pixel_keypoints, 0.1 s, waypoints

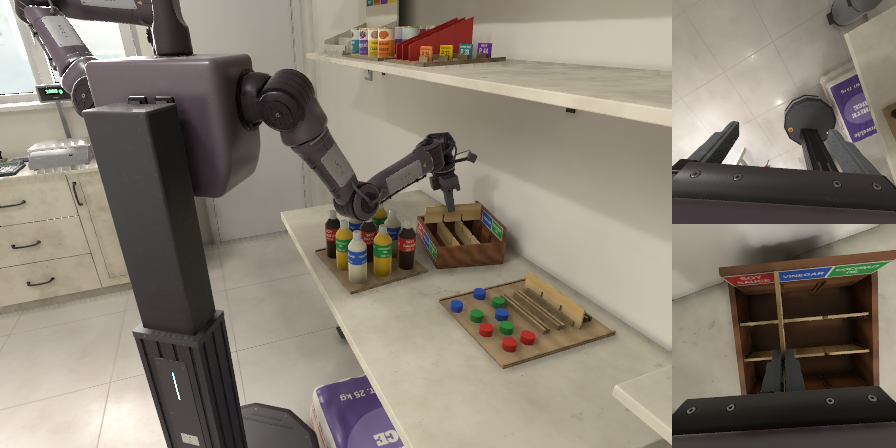R 357 -52 1306, 27 86 43, 9 42 -90, 3. L -510 -370 1327, 4 91 42, 96 8 -25, 110. Base. Camera 647, -4 -91 -42

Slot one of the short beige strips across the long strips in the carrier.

R606422499612473496614475502 L331265500357325500322325500 B500500500
